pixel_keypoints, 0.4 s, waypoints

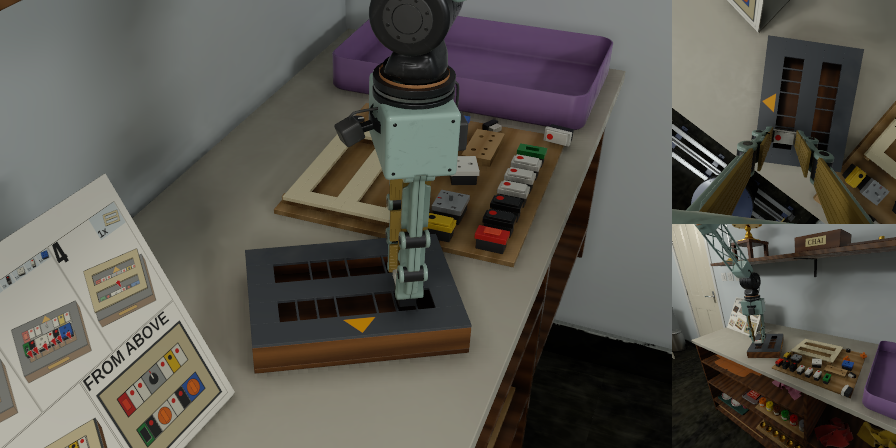R 86 54 1099, 1 83 56, -13 -55 82, 45. Base. Camera 758, -1 -83 -56

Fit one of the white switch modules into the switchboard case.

R572443502572586505563546499 B500500500
